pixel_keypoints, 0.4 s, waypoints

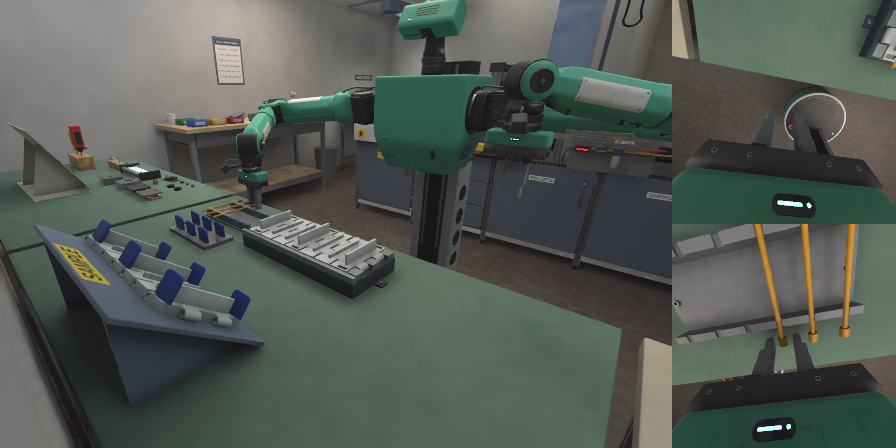R -281 -66 1173, 0 93 38, -74 -25 62, 26. L 355 -69 696, 0 93 38, -76 -25 60, 26. Base. Camera 409, 0 -93 -38

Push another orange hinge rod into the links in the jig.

R416420500421471507417469493 L681360500 B500500500
